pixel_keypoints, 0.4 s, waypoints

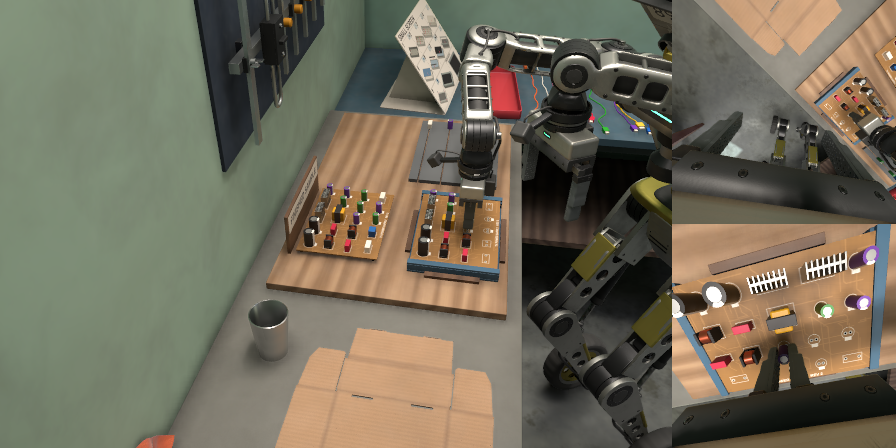R 285 -8 1380, 3 80 60, 22 -59 77, 13. L 335 -51 1008, 3 80 60, -32 -56 76, 110. Base. Camera 905, -3 -80 -60

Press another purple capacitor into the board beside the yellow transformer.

R635433508629507511630498504 L724349500 B500500500
